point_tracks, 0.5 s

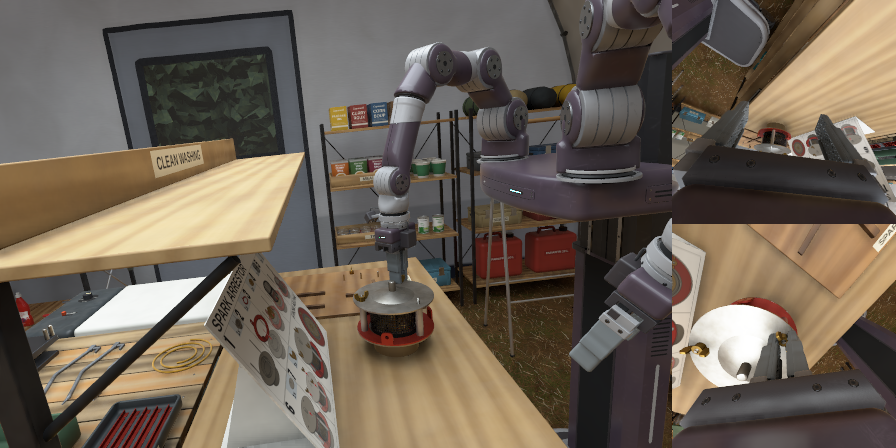R 147 122 933, 10 97 23, 71 -23 67, 13. L 350 151 515, -17 77 61, -83 22 -51, 94. Base. Camera 1271, -10 -97 -23
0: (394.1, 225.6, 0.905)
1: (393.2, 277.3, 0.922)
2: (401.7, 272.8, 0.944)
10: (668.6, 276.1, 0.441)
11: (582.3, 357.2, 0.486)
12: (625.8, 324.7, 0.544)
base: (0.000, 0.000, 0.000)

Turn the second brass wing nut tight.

0: (394.2, 225.5, 0.905)
1: (393.2, 274.6, 0.938)
2: (401.5, 275.1, 0.930)
10: (668.3, 276.0, 0.442)
11: (582.1, 357.1, 0.486)
12: (625.5, 324.5, 0.544)
